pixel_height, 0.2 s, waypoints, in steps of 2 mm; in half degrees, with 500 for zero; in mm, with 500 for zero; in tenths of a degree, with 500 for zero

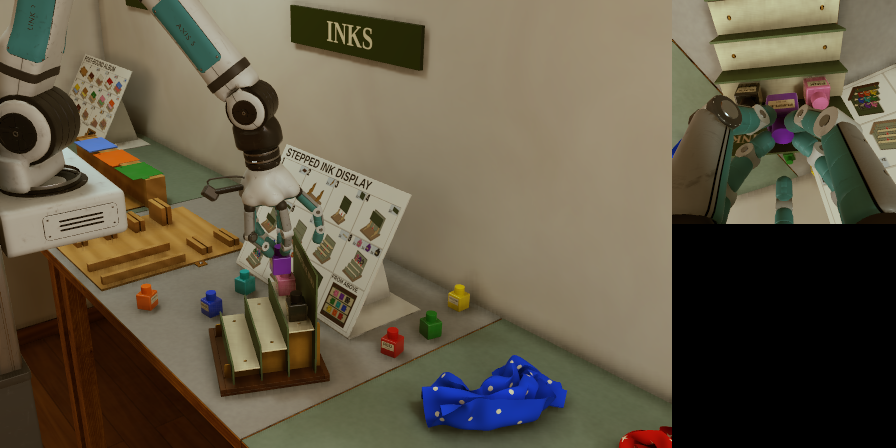R -96 531 1186, 14 99 5, 69 -14 71, 54, tips 0 -25 147, 15 -6 147, 9 12 148, -38 53 147, -16 -4 148. Base. Camera 1617, 0 38 92, 100 0 0

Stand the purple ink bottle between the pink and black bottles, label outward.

R286247538500500499485t500500500i494503497m494493496r500500500l511504494 B500500500
